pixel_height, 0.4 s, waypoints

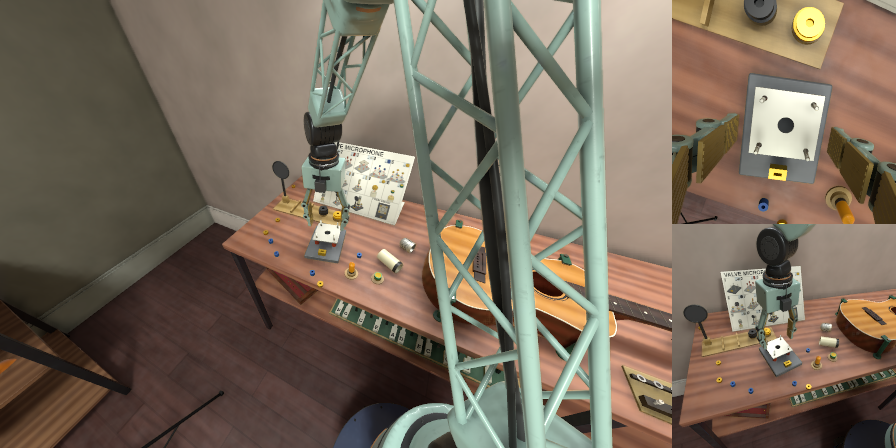R -35 548 621, 0 100 0, 98 0 -20, 109. Base. Head -5 42. Camera 653, 0 67 74, 100 0 0

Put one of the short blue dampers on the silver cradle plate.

R307218119500499500448 B500500500
